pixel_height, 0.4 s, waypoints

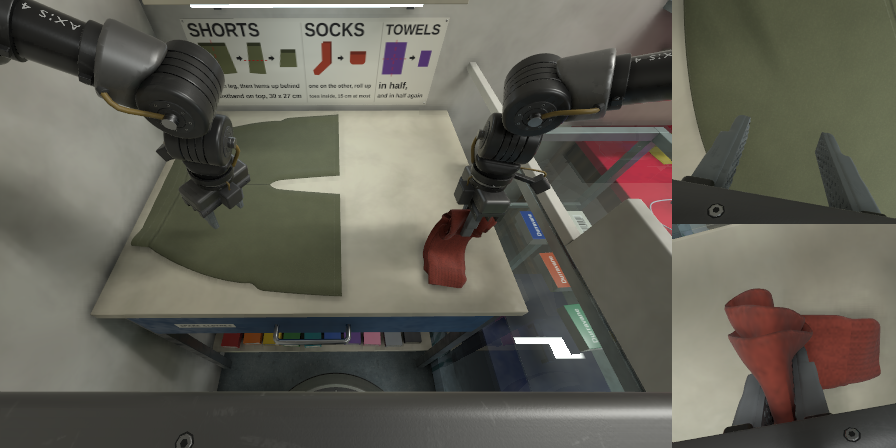R 276 495 346, 0 99 -14, -1 -14 -99, 14. L -226 457 356, -17 98 12, 59 0 81, 56. Base. Head 0 54. Camera 702, 0 81 58, 100 0 0

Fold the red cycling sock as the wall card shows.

R455222183504500500496 L225211245 B500500500 E500500
